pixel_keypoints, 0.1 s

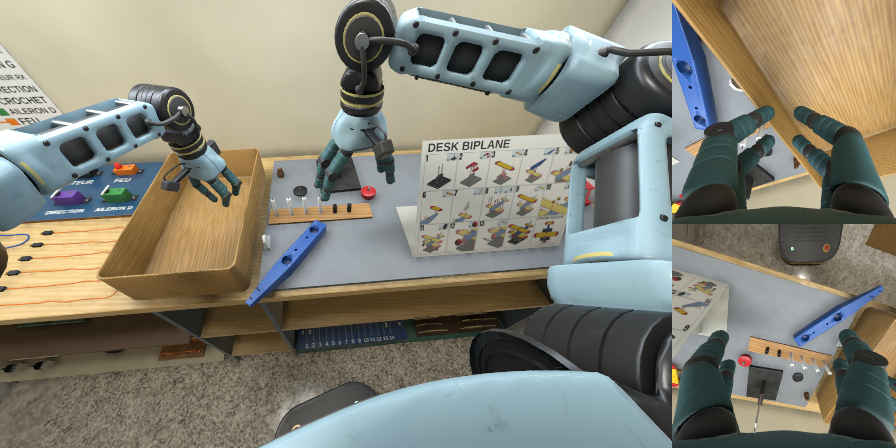R 36 -83 445, 0 64 77, -94 27 -23, 112, tips 19 -66 131, 19 66 131, -19 66 131, -19 -66 131. L -273 -72 575, 6 54 84, -91 -32 27, 19, tips 19 18 131, 19 -18 131, -19 -18 131, -19 18 131. Base. Head -21 50. Camera 574, 0 -63 -77

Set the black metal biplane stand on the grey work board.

R521340522545420517487441527t500511500i500490500m500490500r500510500 L360397498380451500394459496t500500501i500500500m500500500r500500500 B500500500
